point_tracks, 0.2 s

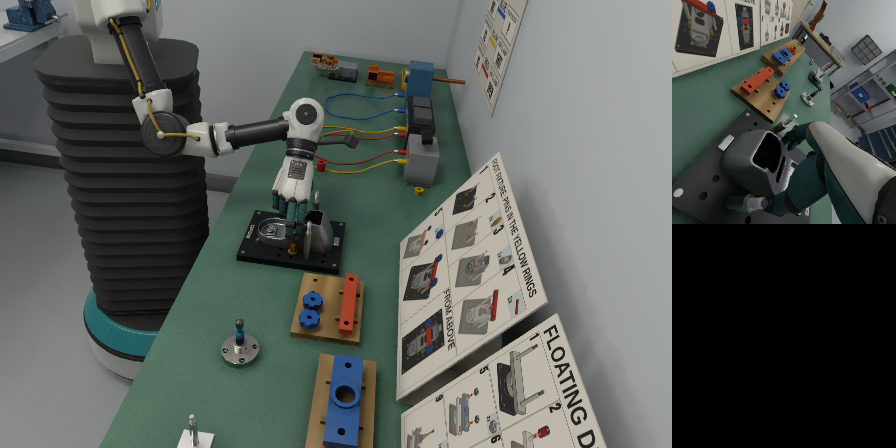R -83 -4 1061, -14 80 59, -10 58 -81, 78, tips 15 0 124, 24 93 125, 6 94 125, -10 41 63, -22 39 57. Base. Camera 1511, 10 -80 -59
0: (301.6, 173.7, 0.990)
1: (299.8, 208.5, 1.101)
2: (292.5, 234.9, 1.021)
3: (0.015, 0.000, 0.124)
4: (0.024, 0.093, 0.125)
5: (0.006, 0.094, 0.125)
6: (-0.010, 0.041, 0.063)
7: (-0.022, 0.039, 0.057)
base: (0.000, 0.000, 0.000)

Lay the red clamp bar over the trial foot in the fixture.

0: (295.3, 157.8, 0.971)
1: (296.6, 195.8, 1.080)
2: (294.8, 221.8, 1.000)
3: (0.015, -0.001, 0.124)
4: (0.024, 0.094, 0.125)
6: (-0.010, 0.040, 0.065)
7: (-0.021, 0.039, 0.059)
